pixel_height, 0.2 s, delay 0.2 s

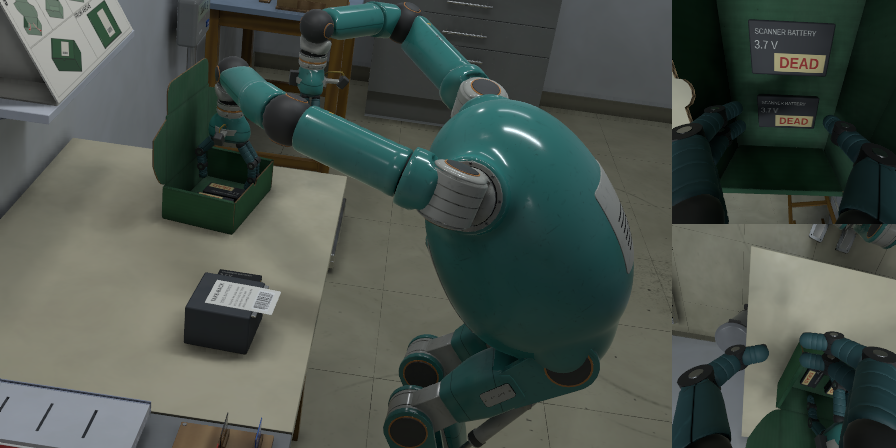R 21 835 2031, -2 100 0, 14 0 -99, 30, tips 0 -24 130, 12 23 131, -12 23 131. L -138 922 1927, 0 100 0, -96 0 27, 88, tips 0 53 145, 12 -53 146, -12 -51 146. Base. Camera 972, 5 46 88, 99 -11 0

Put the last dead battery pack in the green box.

R304128137500500500499t500500500i500500500m500500501 L231160111500494500515t500508500i500493500m500491500 B500500500
